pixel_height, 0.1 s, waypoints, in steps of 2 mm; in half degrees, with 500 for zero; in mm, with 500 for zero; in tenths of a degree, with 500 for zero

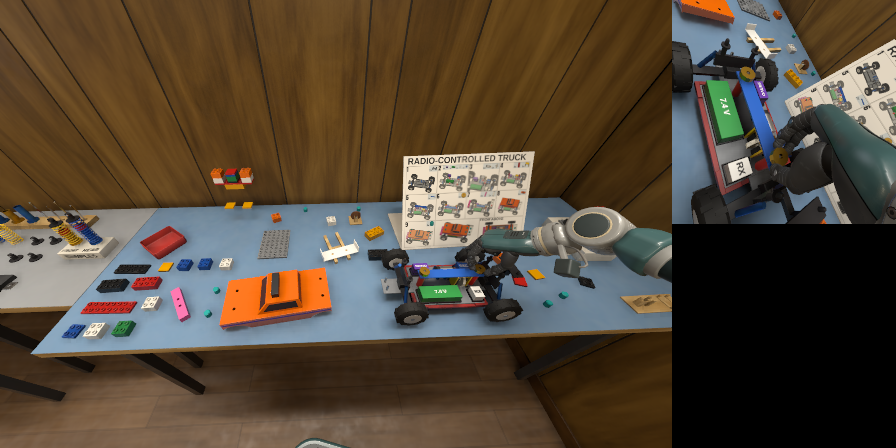R 363 462 342, -3 100 2, -72 -4 70, 17, tips 15 31 124, 24 62 125, 7 63 125, -10 41 57, -22 41 52. Base. Camera 1395, 0 67 74, 100 0 0

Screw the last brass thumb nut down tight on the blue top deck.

R480266467500538499485t502515495i498495499m499491496r500501499l500501499 B500500500
